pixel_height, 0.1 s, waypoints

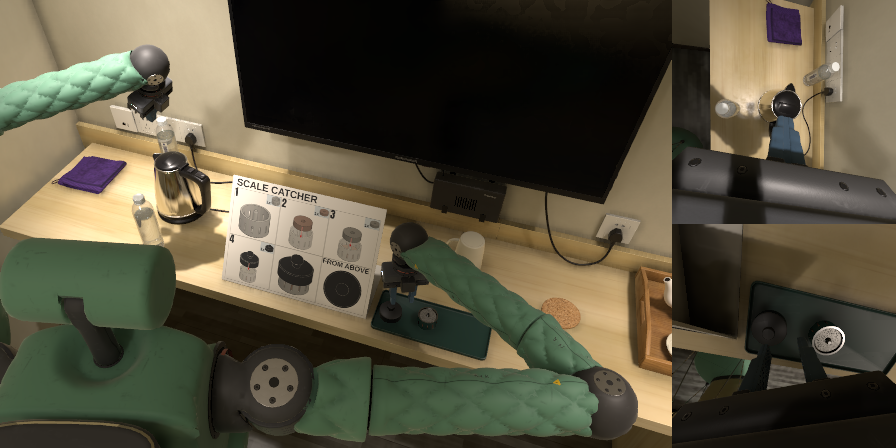R 170 1122 863, 1 100 -1, 99 -1 11, 36. L -475 806 1206, -28 89 36, 51 -18 84, 0. Base. Camera 1205, 0 70 71, 100 0 0

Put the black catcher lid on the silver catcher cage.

R395295086500487500500 L150115398500500500501 B500500500
